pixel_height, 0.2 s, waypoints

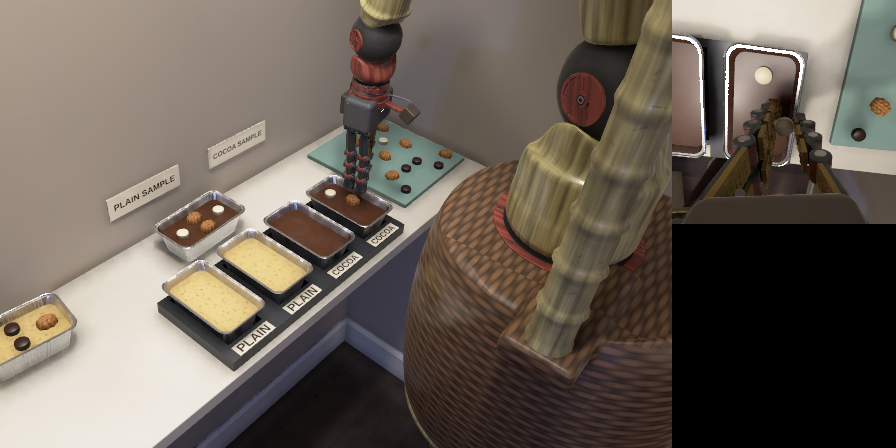R 93 701 986, 0 100 1, 49 -1 87, 20. Base. Camera 796, 4 64 77, 100 -7 0

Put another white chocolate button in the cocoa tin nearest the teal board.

R363188093499514500498 B500500500
